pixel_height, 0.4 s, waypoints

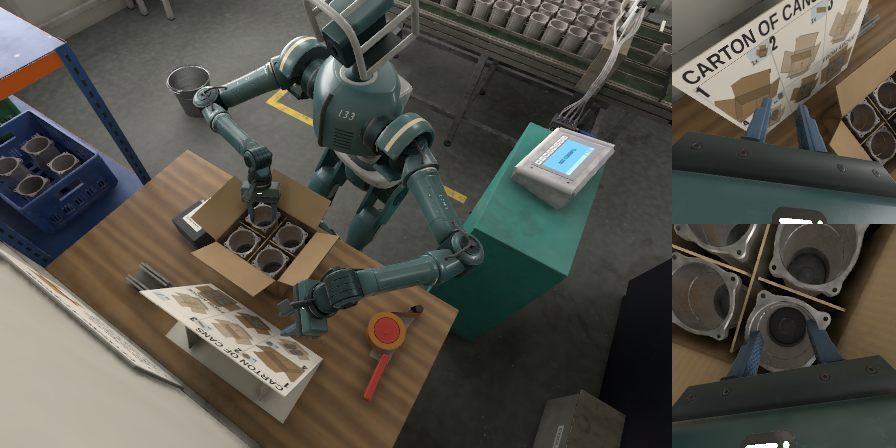R -185 981 620, -1 94 -35, -100 -1 1, 57. L -75 817 239, -57 82 -8, -14 0 99, 32. Base. Camera 1099, 4 85 52, 100 -4 0

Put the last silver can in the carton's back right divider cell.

R263218111500500500490 L285322282 B500500500
